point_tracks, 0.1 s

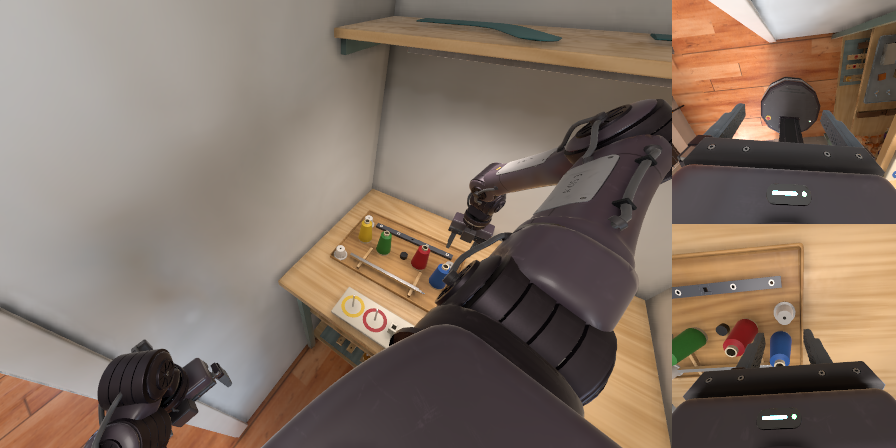R 406 81 801, -1 71 71, 83 40 -39, 55. L -277 364 490, 0 71 71, 73 -48 48, 110. Base. Head -43 45. Camera 1585, 0 -70 -71
0: (473.1, 221.6, 0.717)
1: (446.8, 242.7, 0.816)
2: (470.3, 252.6, 0.787)
10: (168.2, 390.6, 0.405)
11: (227.7, 378.1, 0.521)
12: (162.6, 432.6, 0.458)
base: (0.000, 0.000, 0.000)
head: (-0.751, 0.787)

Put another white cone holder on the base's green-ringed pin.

0: (472.6, 222.7, 0.721)
1: (446.4, 243.6, 0.820)
2: (469.8, 253.5, 0.791)
10: (168.4, 390.4, 0.405)
11: (227.7, 377.8, 0.521)
12: (162.8, 432.3, 0.459)
head: (-0.749, 0.785)
